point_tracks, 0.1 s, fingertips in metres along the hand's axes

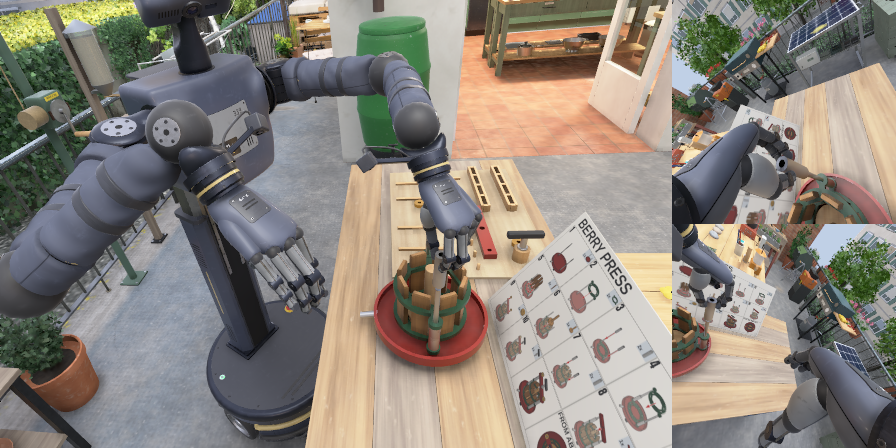R -70 70 521, 10 80 59, 81 28 -51, 96, tips 15 -12 123, 21 106 124, 4 106 125, -13 107 122, -28 104 102. L 176 57 645, 10 80 59, -40 -51 76, 14, tips 15 -33 124, 23 -63 125, 6 -61 125, -10 -43 56, -22 -42 51. Base. Camera 745, -10 -80 -59
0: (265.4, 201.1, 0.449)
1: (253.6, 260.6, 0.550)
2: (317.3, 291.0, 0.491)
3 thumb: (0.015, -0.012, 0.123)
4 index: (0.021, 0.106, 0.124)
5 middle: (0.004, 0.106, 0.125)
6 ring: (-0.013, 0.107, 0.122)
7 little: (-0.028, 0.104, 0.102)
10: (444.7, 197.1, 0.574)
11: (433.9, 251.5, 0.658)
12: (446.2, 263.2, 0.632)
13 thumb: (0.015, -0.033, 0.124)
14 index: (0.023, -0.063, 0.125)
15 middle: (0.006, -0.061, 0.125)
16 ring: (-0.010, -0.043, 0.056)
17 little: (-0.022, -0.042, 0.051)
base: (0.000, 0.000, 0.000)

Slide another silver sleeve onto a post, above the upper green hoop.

0: (265.5, 201.2, 0.449)
1: (253.6, 260.6, 0.550)
2: (317.3, 291.1, 0.491)
10: (443.3, 202.5, 0.581)
11: (435.6, 258.1, 0.659)
12: (442.8, 265.1, 0.644)
13 thumb: (0.015, -0.043, 0.121)
14 index: (0.023, -0.059, 0.123)
15 middle: (0.006, -0.056, 0.123)
17 little: (-0.021, -0.041, 0.052)
